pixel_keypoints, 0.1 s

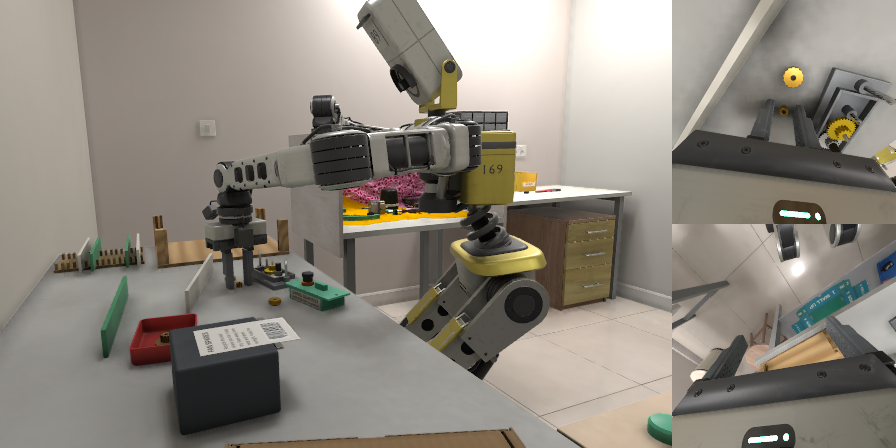R -30 -111 1295, 2 99 17, 0 17 -99, 110. L -195 115 938, 2 99 17, 81 -11 58, 28. Base. Camera 1022, -2 -99 -17

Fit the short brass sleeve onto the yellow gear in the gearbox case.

R487374500 L400496501409582494397586507 B500500500
